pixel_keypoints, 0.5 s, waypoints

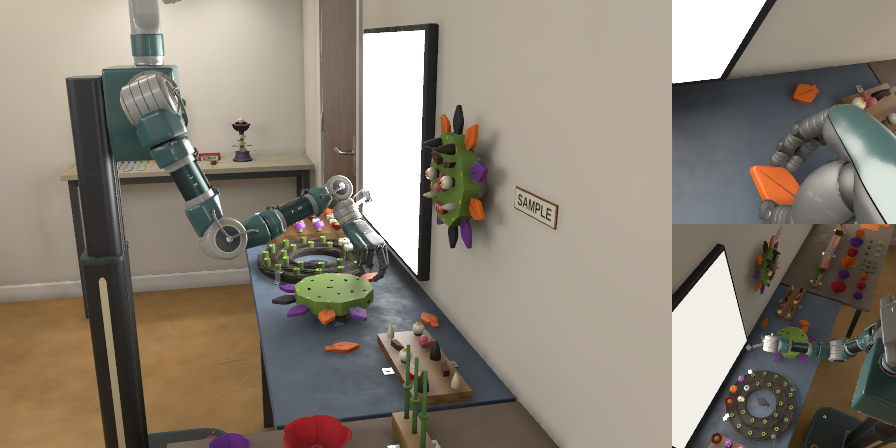R 88 124 1571, 1 96 28, 73 19 -66, 31, tips 15 22 124, 24 66 125, 6 69 126, -10 43 55, -22 42 51. Base. Camera 626, -1 -96 -28

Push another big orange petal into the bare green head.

R535507501529572497539577504t500512498i500497499m500491498r500500500l500500500 B500500500
